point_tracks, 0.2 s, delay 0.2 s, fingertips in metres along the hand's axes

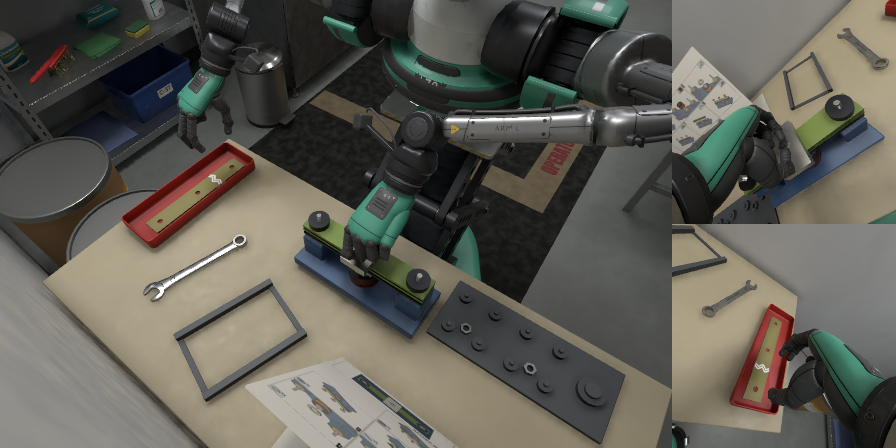R -256 -180 878, 4 60 80, -75 55 -37, 54, tips 15 12 125, 24 81 125, 7 81 125, -10 40 66, -22 39 60. L 51 42 700, 4 59 80, 68 -61 41, 5, tips 17 -32 107, 18 -60 108, 7 -44 69, -10 -40 61, -21 -39 55. Base. Camera 1542, -3 -60 -80
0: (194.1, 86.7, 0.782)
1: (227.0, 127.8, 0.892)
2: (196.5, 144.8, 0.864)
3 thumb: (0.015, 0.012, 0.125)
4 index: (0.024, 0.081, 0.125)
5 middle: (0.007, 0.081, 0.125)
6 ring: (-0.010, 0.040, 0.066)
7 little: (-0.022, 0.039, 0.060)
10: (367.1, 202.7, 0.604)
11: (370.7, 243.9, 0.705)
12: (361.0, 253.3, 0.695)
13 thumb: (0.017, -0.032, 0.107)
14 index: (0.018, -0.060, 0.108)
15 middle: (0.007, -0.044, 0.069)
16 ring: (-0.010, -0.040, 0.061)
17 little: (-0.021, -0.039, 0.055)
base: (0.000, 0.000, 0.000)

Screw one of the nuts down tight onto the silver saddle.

0: (194.0, 86.5, 0.782)
1: (226.8, 127.8, 0.892)
2: (196.5, 144.6, 0.864)
3 thumb: (0.015, 0.013, 0.125)
4 index: (0.023, 0.081, 0.125)
6 ring: (-0.010, 0.040, 0.065)
7 little: (-0.021, 0.039, 0.059)
10: (366.1, 203.1, 0.605)
11: (371.0, 248.3, 0.702)
12: (359.0, 249.3, 0.701)
13 thumb: (0.019, -0.046, 0.099)
14 index: (0.021, -0.045, 0.100)
15 middle: (0.007, -0.044, 0.064)
16 ring: (-0.010, -0.041, 0.057)
17 little: (-0.021, -0.040, 0.052)
